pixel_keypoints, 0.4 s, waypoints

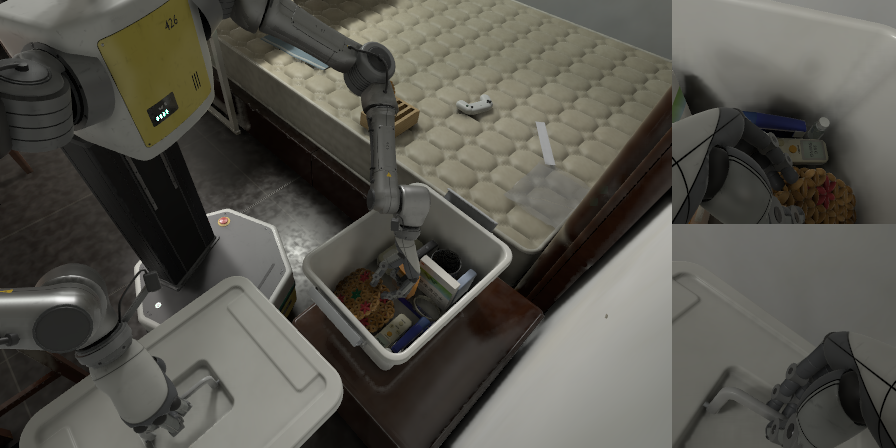R -244 275 598, -1 61 79, 63 62 -47, 3, tips 17 39 134, 27 58 135, 8 59 135, -11 47 60. L 114 161 991, -67 65 37, -70 -72 1, 22, tips 15 -31 135, 25 -67 135, 7 -71 136, -11 -43 71. Base. Camera 993, 1 -61 -79

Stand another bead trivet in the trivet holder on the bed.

R310734499336761497341775501t496519493i497490496m499493497r500500500 L570542505532588493549603502t500500500i500499500m500501500r500500500 B500500500
